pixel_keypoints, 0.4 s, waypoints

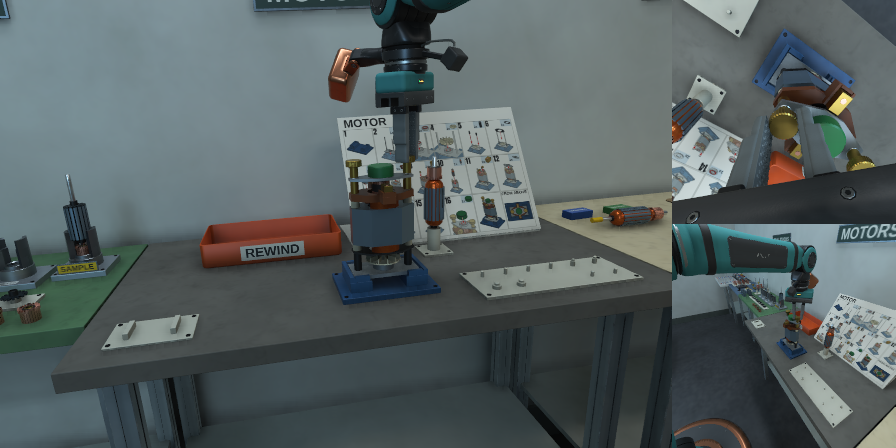R 111 -111 694, 6 96 28, -55 26 -79, 23. Base. Camera 313, -6 -96 -28

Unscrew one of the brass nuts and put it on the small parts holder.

R568274499566393488573394512 B500500500
